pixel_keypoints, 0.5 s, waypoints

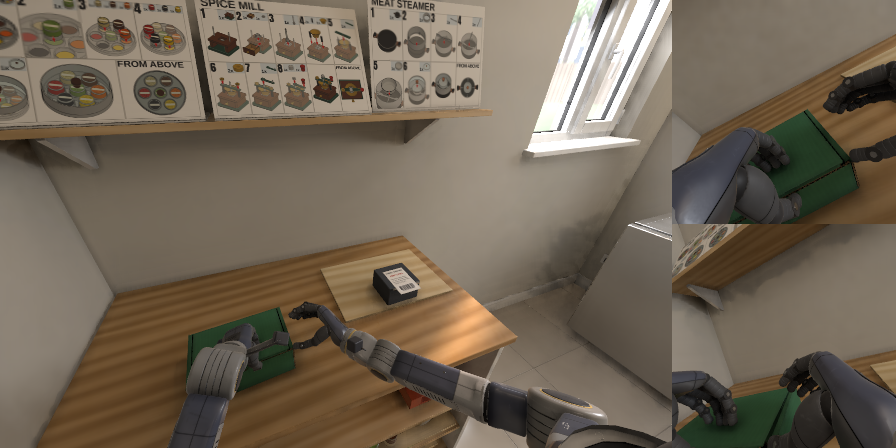R -105 268 669, -94 30 18, -15 -81 57, 58, tips 6 6 124, 21 79 125, 4 79 125, -13 80 122, -28 82 109. L -192 314 625, 12 74 66, 41 57 -71, 41, tips 16 -21 124, 21 -75 125, 4 -80 125, -12 -81 122, -27 -77 109. Base. Camera 672, 0 -88 -48

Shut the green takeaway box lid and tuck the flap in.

R511623495468662499467620492t509507501i500500500m500500500l500500500 L402666497424721495418680504t499507500i500496500m500501501r500500500l500495500 B500500500
